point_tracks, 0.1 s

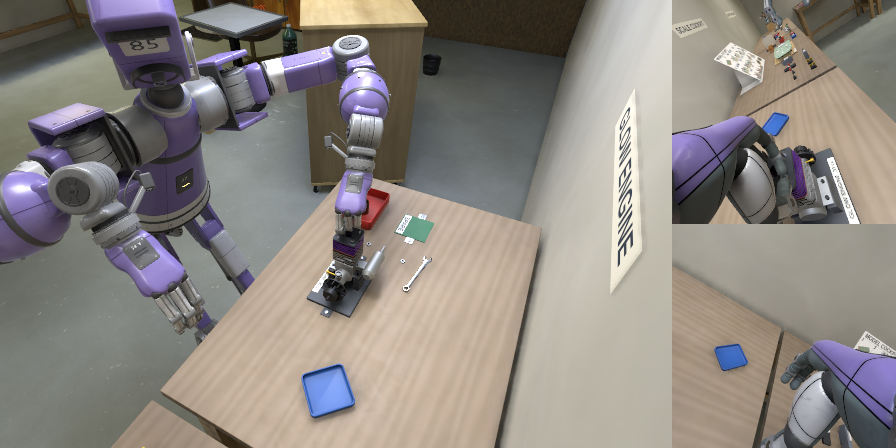R -256 128 654, 0 74 68, 78 42 -46, 69, tips 15 5 125, 21 89 125, 4 89 126, -12 89 122. L 24 10 931, 1 73 68, 24 -66 71, 0, tips 18 -36 106, 20 -56 108, 6 -45 63, -10 -42 56. Base. Camera 796, -1 -74 -68
0: (154.1, 251.0, 0.573)
1: (160.6, 288.5, 0.675)
2: (193.9, 316.4, 0.634)
3: (0.015, 0.005, 0.125)
4: (0.021, 0.089, 0.125)
5: (0.004, 0.089, 0.126)
6: (-0.012, 0.089, 0.122)
10: (346.0, 185.9, 0.850)
11: (346.3, 224.6, 0.938)
12: (344.4, 230.4, 0.924)
13: (0.018, -0.036, 0.106)
14: (0.020, -0.056, 0.108)
15: (0.006, -0.045, 0.063)
16: (-0.010, -0.042, 0.056)
base: (0.000, 0.000, 0.000)

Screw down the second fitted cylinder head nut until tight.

0: (154.0, 250.8, 0.572)
1: (160.6, 288.4, 0.674)
2: (194.0, 316.3, 0.633)
6: (-0.012, 0.088, 0.122)
10: (345.7, 186.4, 0.850)
11: (347.9, 225.5, 0.937)
12: (342.8, 230.3, 0.926)
13: (0.019, -0.044, 0.101)
14: (0.021, -0.047, 0.103)
16: (-0.011, -0.043, 0.056)
